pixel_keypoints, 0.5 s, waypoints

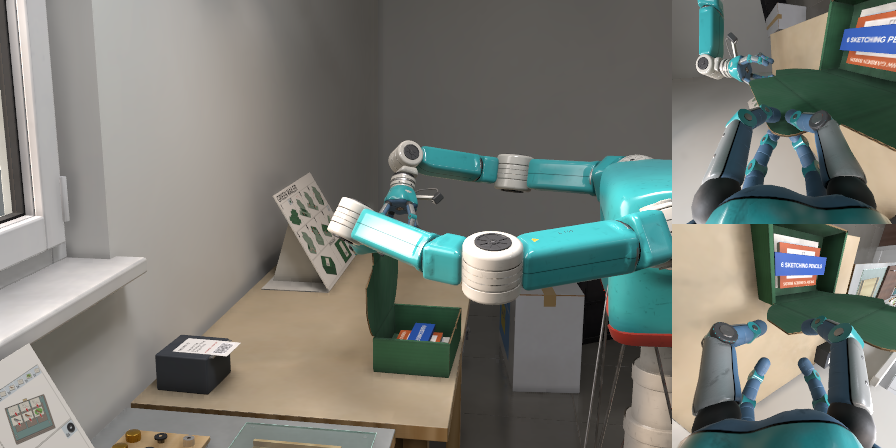R 144 32 1961, -13 91 -39, -83 -31 -46, 53, tips 0 -33 123, 34 0 123, 0 33 123, -33 0 123. L 76 33 1688, 23 18 96, 64 72 -28, 8, tips 0 11 124, 14 0 123, 0 -10 124, -12 0 123. Base. Camera 1410, -1 -98 -21

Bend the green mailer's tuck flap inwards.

R565451500573527501546511499t500500500i500500500m500500500r500500500 L542515496547534499543519497t500498498i489500498m500506497r508500498 B500500500
